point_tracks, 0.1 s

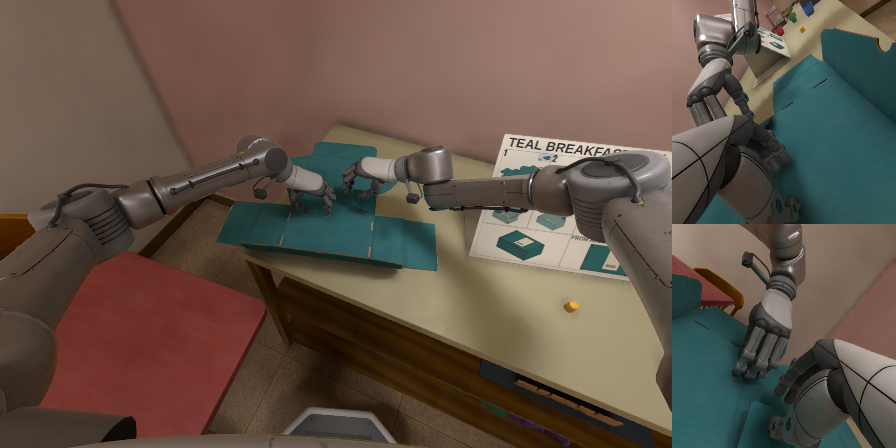R 54 -89 846, -36 45 82, -85 -51 -9, 24, tips 15 31 134, 25 71 135, 6 71 135, -11 71 131. L -63 -40 847, 3 55 83, -100 5 0, 39, tips 15 -28 133, 25 -85 136, 7 -82 135, -11 -82 131. Base. Head 4 52. Camera 663, 0 -61 -79
0: (374.3, 165.2, 0.747)
1: (361.0, 195.2, 0.848)
2: (347.7, 187.1, 0.844)
3: (0.015, 0.031, 0.134)
4: (0.025, 0.071, 0.135)
5: (0.006, 0.071, 0.135)
6: (-0.011, 0.071, 0.131)
10: (307.7, 179.8, 0.747)
11: (301.8, 209.2, 0.847)
12: (322.9, 208.1, 0.847)
13: (0.015, -0.028, 0.133)
14: (0.025, -0.085, 0.136)
15: (0.007, -0.082, 0.135)
16: (-0.011, -0.082, 0.131)
base: (0.000, 0.000, 0.000)
head: (0.070, 0.909)

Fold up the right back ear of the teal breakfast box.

0: (388.0, 158.5, 0.733)
1: (372.7, 191.2, 0.830)
2: (358.2, 184.0, 0.823)
3: (0.015, 0.029, 0.134)
5: (0.006, 0.072, 0.135)
10: (306.7, 184.0, 0.758)
11: (297.5, 212.6, 0.857)
12: (323.3, 211.6, 0.858)
13: (0.012, -0.009, 0.135)
14: (0.025, -0.076, 0.136)
15: (0.006, -0.081, 0.135)
16: (-0.011, -0.083, 0.131)
